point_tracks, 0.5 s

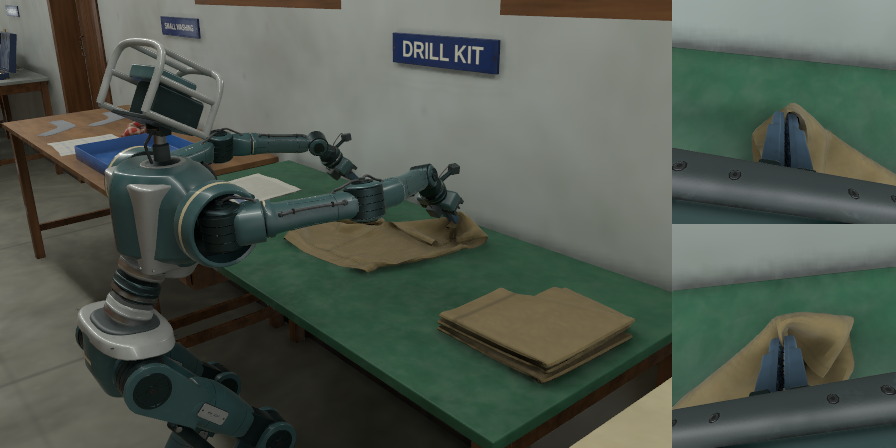R 324 -16 1880, 49 50 71, 72 22 -65, 4. L 75 -131 2195, 64 55 54, 45 29 -84, 3. Base. Camera 1519, -4 -94 -35
0: (435.2, 194.3, 1.794)
1: (448.6, 216.3, 1.888)
2: (455.8, 218.1, 1.872)
10: (334.5, 159.8, 2.130)
11: (360.0, 183.1, 2.185)
12: (356.6, 181.4, 2.204)
base: (0.000, 0.000, 0.000)

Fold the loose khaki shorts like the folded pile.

0: (435.2, 197.9, 1.802)
1: (444.6, 222.5, 1.897)
2: (456.9, 225.9, 1.869)
10: (335.7, 164.2, 2.133)
11: (360.1, 190.5, 2.181)
12: (353.7, 187.4, 2.215)
